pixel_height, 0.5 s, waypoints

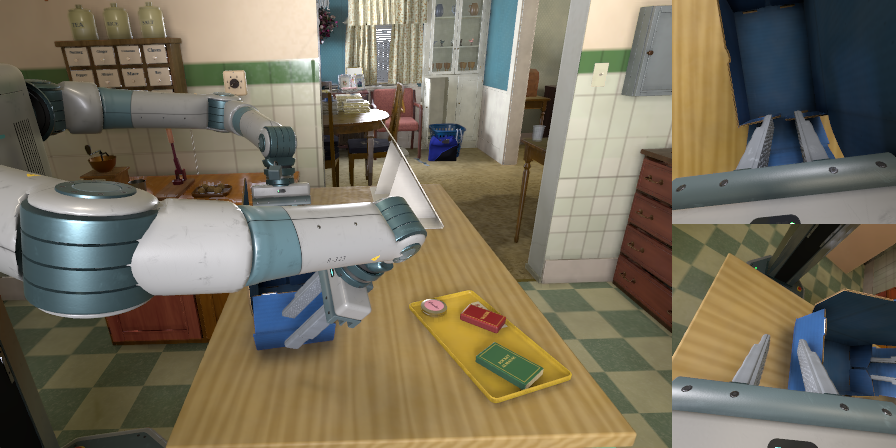R -84 422 575, -58 77 27, -15 -42 89, 45. L -132 443 875, 1 97 -24, -98 -3 -17, 35. Base. Camera 523, -1 39 92, 100 3 0

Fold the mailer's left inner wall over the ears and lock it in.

R290306086500500500500 L284256076500500500500 B500500500
